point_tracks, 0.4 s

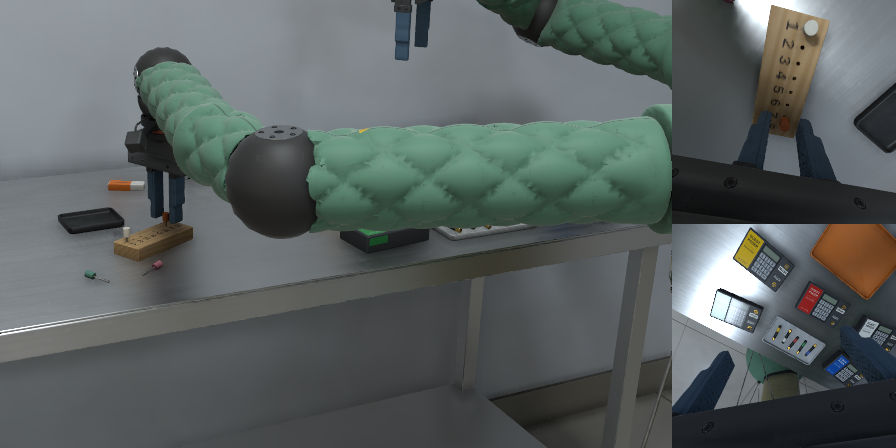R 120 -281 1649, -3 94 35, 32 -32 89, 110. L -258 -18 1595, -4 94 35, -83 -23 51, 27. Camera 589, 3 -94 -35
0: (415.5, -33.2, 1.608)
1: (400.3, 51.8, 1.591)
2: (421.0, 38.0, 1.707)
10: (164.1, 134.9, 1.553)
11: (154.0, 207.5, 1.607)
12: (177.2, 214.3, 1.583)

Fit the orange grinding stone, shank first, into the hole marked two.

0: (415.5, -33.1, 1.608)
1: (400.3, 51.9, 1.591)
2: (421.0, 38.0, 1.707)
10: (164.3, 135.5, 1.554)
11: (160.7, 210.0, 1.601)
12: (170.6, 212.9, 1.591)
